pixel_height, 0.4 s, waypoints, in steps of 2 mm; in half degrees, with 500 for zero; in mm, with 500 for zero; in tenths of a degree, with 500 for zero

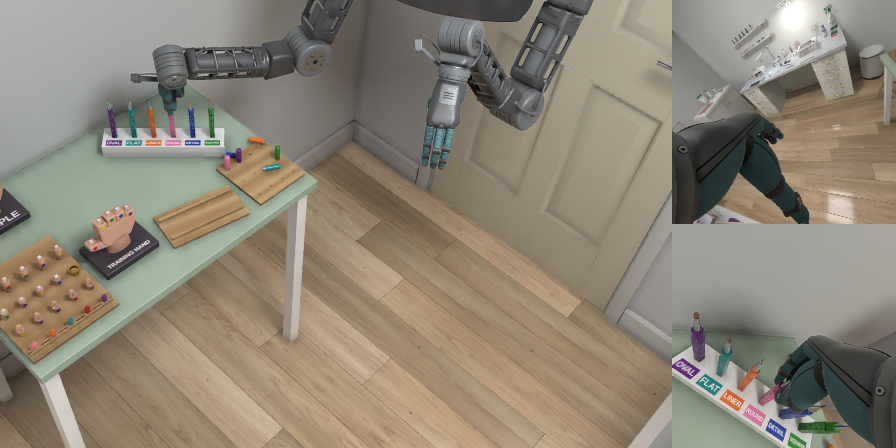R -318 1412 1562, 0 99 -11, -12 11 99, 6, tips 14 37 124, 24 58 126, 6 57 124, -10 42 56. L 282 1165 1228, 0 100 0, 19 0 98, 96, tips 15 12 123, 21 -106 124, 4 -106 125, -13 -107 122. Base. Camera 2301, 5 76 65, 100 -7 0

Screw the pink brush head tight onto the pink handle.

R169108445500565499494t503509497i499493498m500497498r500500501 L431141568 B500500500
